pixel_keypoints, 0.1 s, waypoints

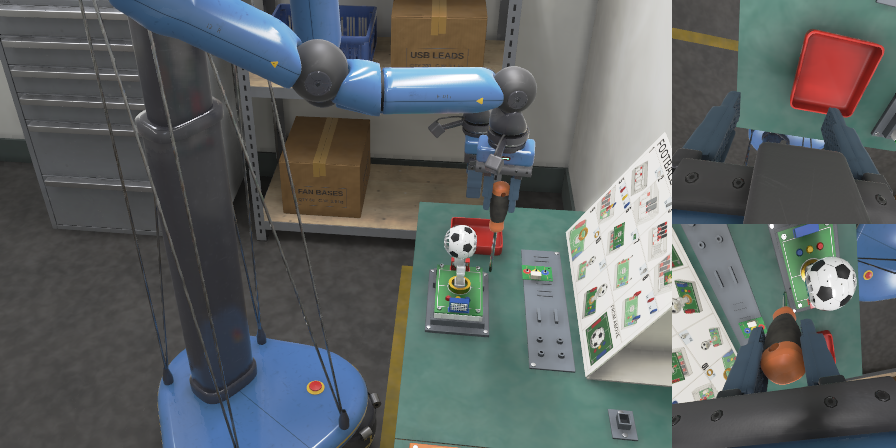R 295 -40 1394, 3 80 60, -97 -12 20, 33. L 296 -94 1668, 3 80 60, -14 60 -79, 82. Base. Camera 1045, -3 -80 -60

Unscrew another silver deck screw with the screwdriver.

R669387483666476484657470484 L640361500635453500635414500 B500500500
